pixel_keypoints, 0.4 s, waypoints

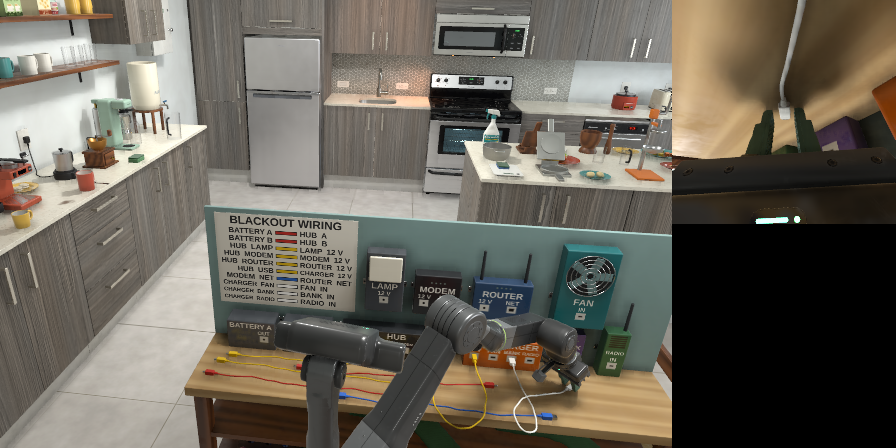R 656 446 1415, 41 70 58, -52 -34 78, 23. Base. Camera 983, 2 -92 -40

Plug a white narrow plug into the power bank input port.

R725706503734743509728737496 B500500500
